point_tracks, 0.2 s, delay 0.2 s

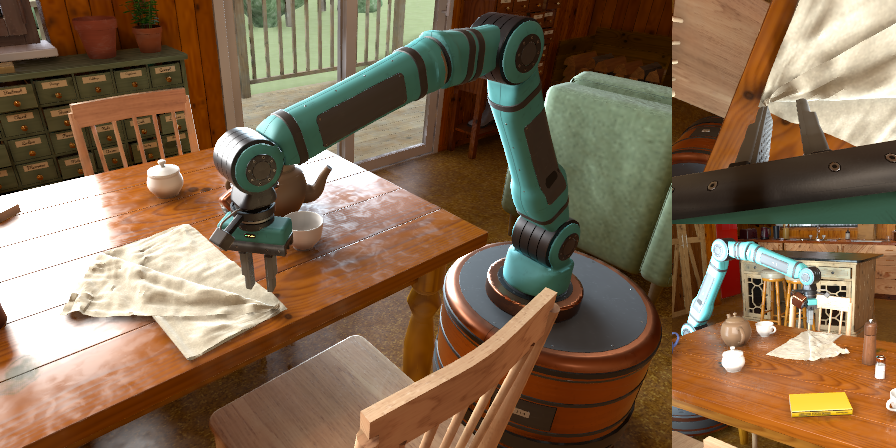R -129 99 854, 1 87 50, -98 -10 19, 27. Camera 1331, 0 -87 -49
0: (253.5, 219.8, 0.794)
1: (272.9, 282.6, 0.850)
2: (246.8, 279.3, 0.859)

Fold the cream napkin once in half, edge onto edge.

0: (216.0, 212.5, 0.777)
1: (238.7, 274.1, 0.839)
2: (210.2, 276.2, 0.834)
